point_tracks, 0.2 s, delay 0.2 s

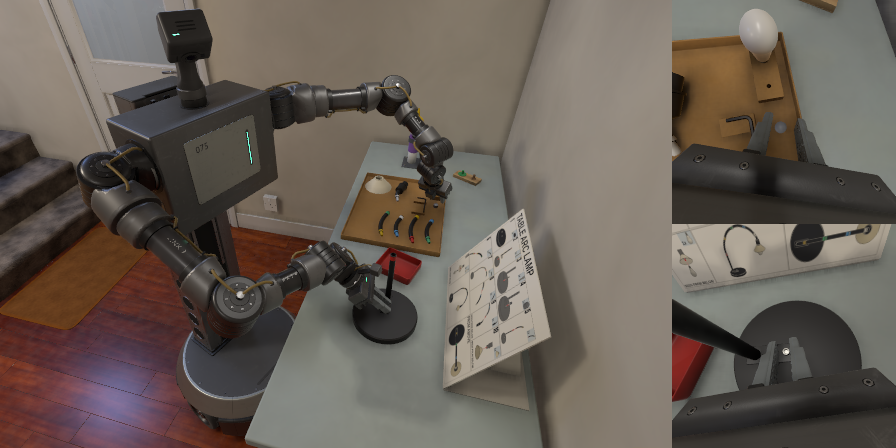R 137 224 1045, 70 62 36, -14 61 -78, 17. L 389 -99 1451, 33 40 86, 78 39 -49, 31. Base. Camera 863, 0 -79 -62
0: (355.2, 279.5, 1.002)
1: (385.0, 299.1, 1.059)
2: (384.4, 309.4, 1.031)
10: (433.3, 181.7, 1.348)
11: (442.9, 199.5, 1.438)
12: (430.7, 194.7, 1.463)
base: (0.000, 0.000, 0.000)

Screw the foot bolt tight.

0: (363.3, 299.6, 0.950)
1: (380.0, 301.4, 1.055)
2: (389.4, 309.6, 1.033)
10: (433.4, 181.8, 1.348)
11: (443.0, 199.6, 1.438)
12: (430.8, 194.7, 1.463)
